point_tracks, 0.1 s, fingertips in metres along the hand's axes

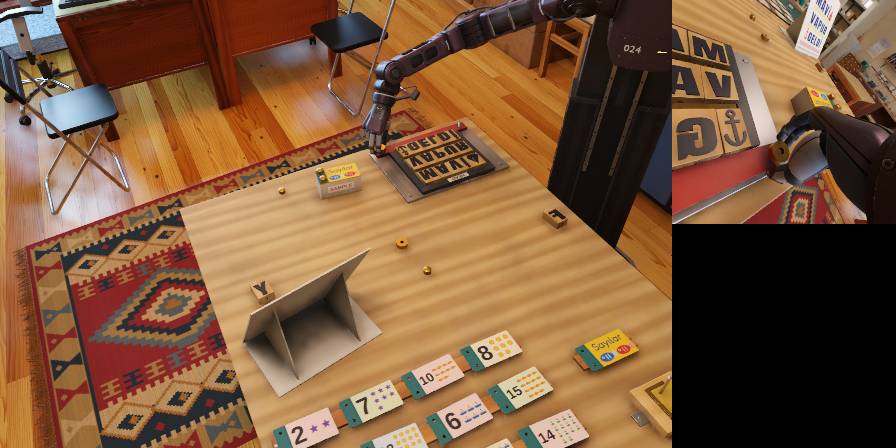R 125 -216 1608, 7 71 70, -46 64 -61, 34, tips 13 16 104, 20 62 105, 5 63 105, -9 34 55, -18 33 50. Base. Camera 1005, -7 -72 -70
0: (378.9, 109.4, 1.524)
1: (383.6, 140.6, 1.624)
2: (375.7, 151.3, 1.591)
3 thumb: (0.013, 0.016, 0.104)
4 index: (0.020, 0.062, 0.105)
5 middle: (0.005, 0.063, 0.105)
6 ring: (-0.009, 0.034, 0.055)
7 little: (-0.018, 0.033, 0.050)
base: (0.000, 0.000, 0.000)

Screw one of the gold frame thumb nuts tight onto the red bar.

0: (379.1, 109.3, 1.525)
1: (383.7, 140.5, 1.625)
2: (375.9, 151.2, 1.592)
3 thumb: (0.012, 0.017, 0.104)
4 index: (0.020, 0.061, 0.105)
